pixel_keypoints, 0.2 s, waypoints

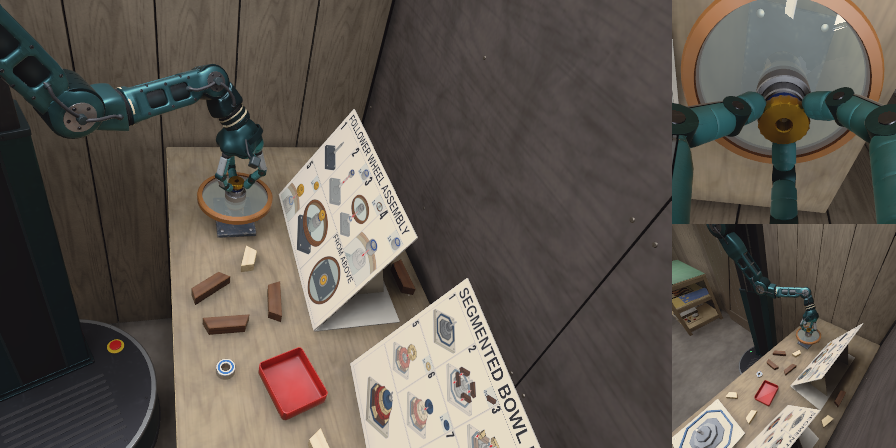R -225 -97 1167, -19 72 67, -98 -19 -8, 30, tips 0 -23 152, 20 12 152, -20 12 152. Base. Camera 876, 18 -72 -67

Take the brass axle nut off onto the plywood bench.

R403369499407433503392435495t500516492i480489489m521487488 B500500500
